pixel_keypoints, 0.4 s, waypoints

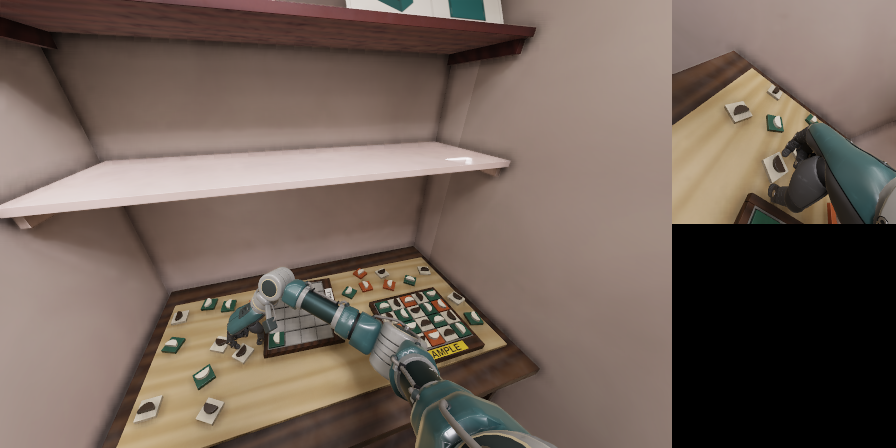R -250 339 636, -1 87 49, -98 10 -19, 27, tips 14 17 124, 15 76 125, 6 44 70, -10 41 63, -21 39 57. Base. Camera 692, 0 -87 -49

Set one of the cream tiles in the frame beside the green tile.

R327683358355722374335730369t500500500i500500500m500500503r500499503l500500502
